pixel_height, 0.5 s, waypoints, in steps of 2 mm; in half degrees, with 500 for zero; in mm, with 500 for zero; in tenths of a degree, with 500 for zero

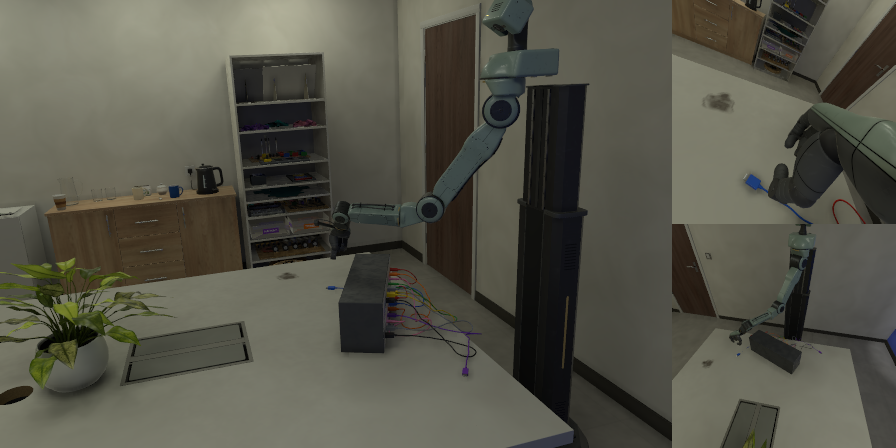R -46 686 2030, -16 99 1, 8 1 100, 17, tips 22 31 129, 23 82 130, 8 53 89, -13 48 80. Base. Camera 1574, -1 26 97, 100 5 0

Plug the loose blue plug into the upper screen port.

R333280392500499500499t500500500i500500500m500500500r500500500 B500500500
